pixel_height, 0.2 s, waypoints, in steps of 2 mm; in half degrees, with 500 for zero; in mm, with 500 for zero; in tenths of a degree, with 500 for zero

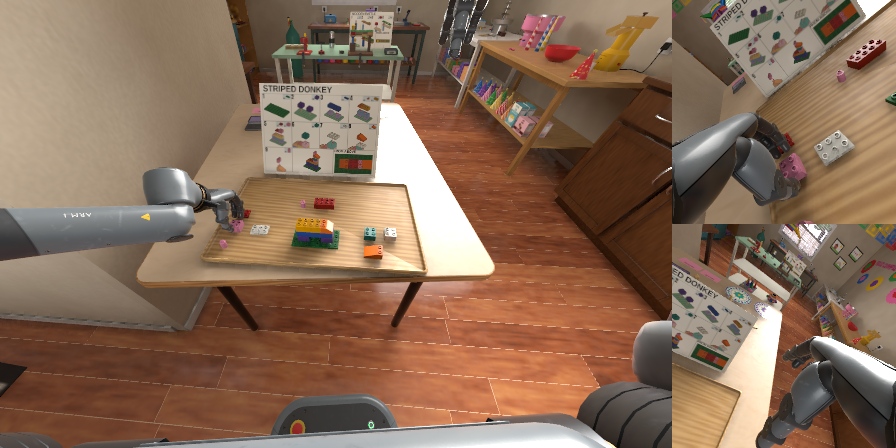R 214 72 525, 0 100 0, 26 0 97, 96, tips 17 -13 122, 29 106 123, 6 107 125, -18 107 121. L -289 456 441, 1 100 1, -6 1 -100, 38, tips 17 -19 123, 26 -74 124, 6 -74 124, -13 -40 67. Base. Camera 1224, 0 73 68, 100 0 0

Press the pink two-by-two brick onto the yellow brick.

R452041576t500500500 L234222379500500500499t500500500i500500500m500500500r500500500 B500500500
